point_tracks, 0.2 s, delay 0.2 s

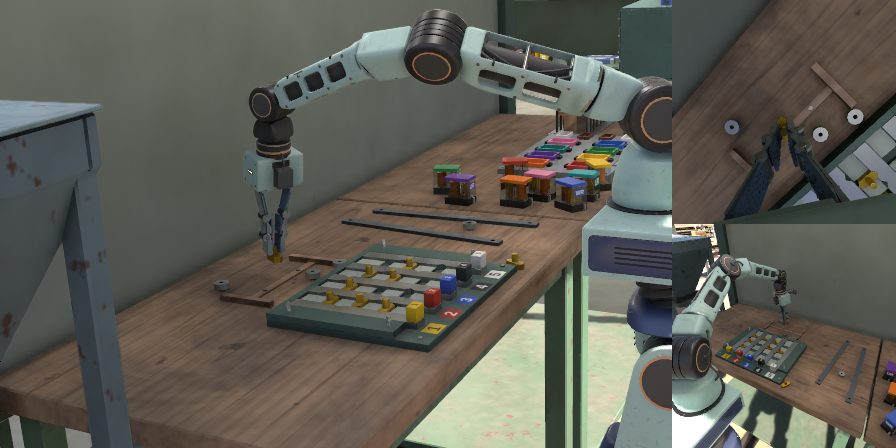R -119 35 1953, -2 91 41, 87 -18 46, 12. Base. Camera 1539, -6 -96 -28
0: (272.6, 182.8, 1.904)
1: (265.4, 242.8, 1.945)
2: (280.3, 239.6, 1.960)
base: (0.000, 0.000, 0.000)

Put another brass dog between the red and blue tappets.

0: (313.6, 182.5, 1.844)
1: (311.6, 243.9, 1.889)
2: (322.3, 242.9, 1.891)
